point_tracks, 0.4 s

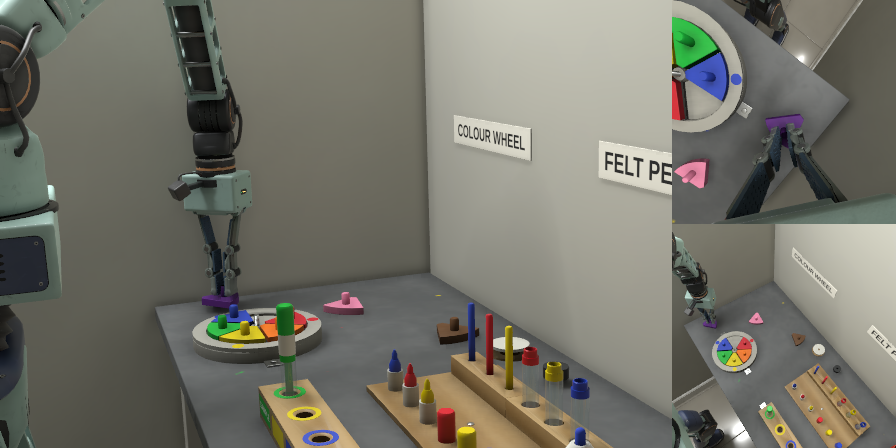R -183 95 1512, 4 98 21, -92 -4 39, 11. Base. Camera 1239, -5 -98 -20
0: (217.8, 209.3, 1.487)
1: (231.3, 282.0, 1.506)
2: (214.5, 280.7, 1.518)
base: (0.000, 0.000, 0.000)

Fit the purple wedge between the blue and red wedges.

0: (223.3, 179.6, 1.454)
1: (234.6, 253.6, 1.478)
2: (222.4, 253.7, 1.481)
